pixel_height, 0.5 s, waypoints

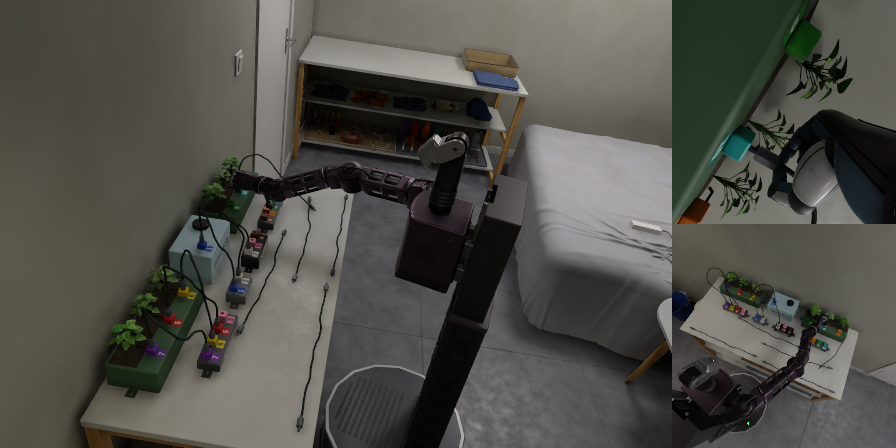R -252 941 1602, -39 16 90, -92 -7 -39, 1, tips 14 26 91, 16 41 92, 6 38 53, -8 37 47, -19 35 42. Base. Camera 1075, 7 57 82, 99 -12 0

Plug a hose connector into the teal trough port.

R236178127500500500499t503518491i504485488r500500500l500500501 B500500500
